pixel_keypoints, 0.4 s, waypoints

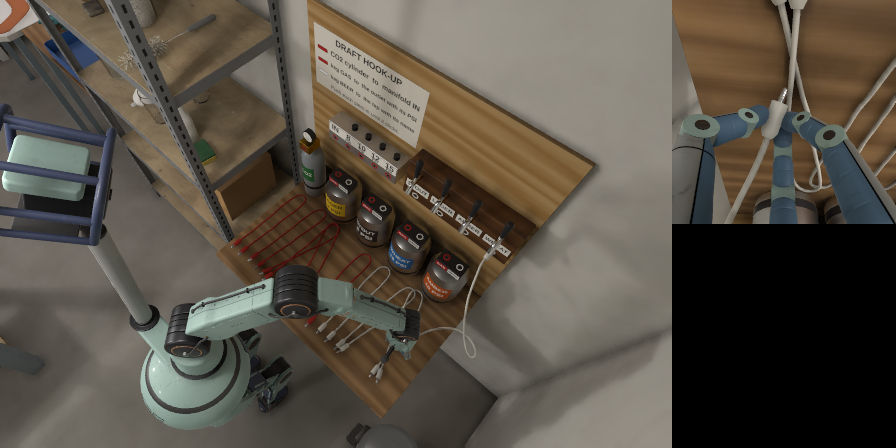R 204 385 1374, 5 44 90, -36 -83 43, 6, tips 0 -24 146, 5 1 148, -5 1 148. Base. Camera 1444, 0 -49 -87

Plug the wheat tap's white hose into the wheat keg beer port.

R558637486572664471560643489t500531482i461479459m540478458 B500500500
